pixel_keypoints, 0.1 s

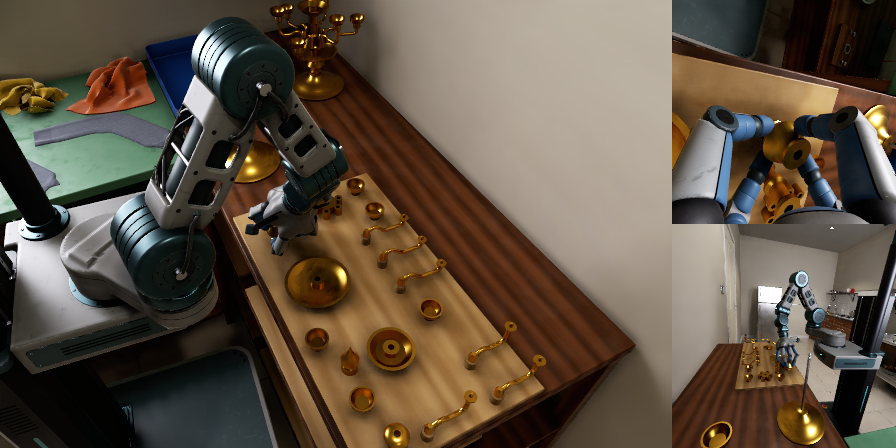R -120 9 1094, -31 33 89, 15 -91 39, 39, tips 0 -28 156, 28 0 157, 0 30 156, -30 0 157. Base. Camera 853, -1 -69 -72

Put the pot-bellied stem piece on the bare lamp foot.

R456473498441518501444490495t500529483i458500471m500457472r545500469 B500500500
